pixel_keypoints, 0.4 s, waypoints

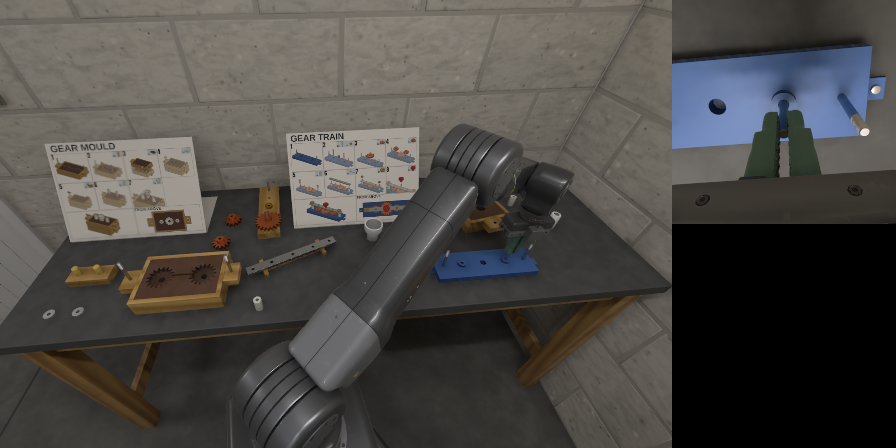R 491 69 850, 0 73 68, 99 -7 7, 7. Base. Camera 704, 0 -73 -69

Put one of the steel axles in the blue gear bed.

R690494511669540511675540510 B500500500
